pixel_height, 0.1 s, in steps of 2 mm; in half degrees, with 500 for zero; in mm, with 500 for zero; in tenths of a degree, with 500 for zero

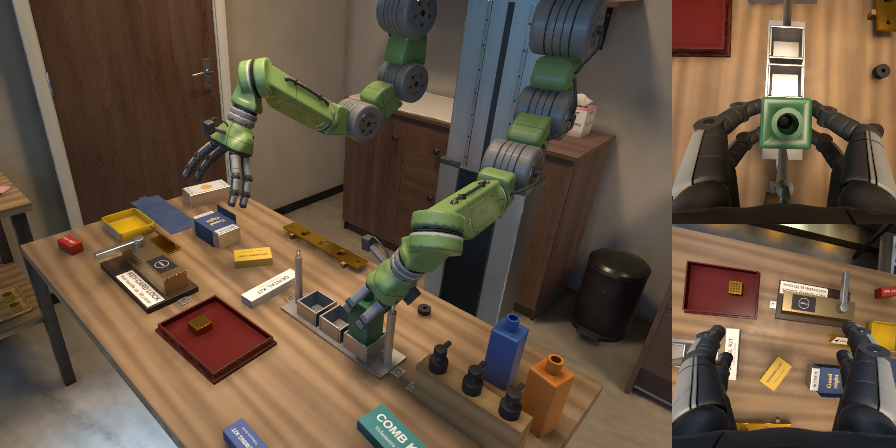R -254 436 978, -38 88 -28, -79 -14 60, 126, tips 18 -74 147, 18 74 147, -18 74 147, -18 -74 147. L 74 572 738, -35 86 36, 70 -1 72, 45, tips 18 32 146, 18 -28 146, -18 -29 146, -18 31 146. Base. Camera 1496, 1 47 88, 100 -3 0

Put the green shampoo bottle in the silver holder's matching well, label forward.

R214187530t500500500i500500500m500500500r500500500 L366308462500500500501t500501500i500499500m500499500r500501500 B500500500
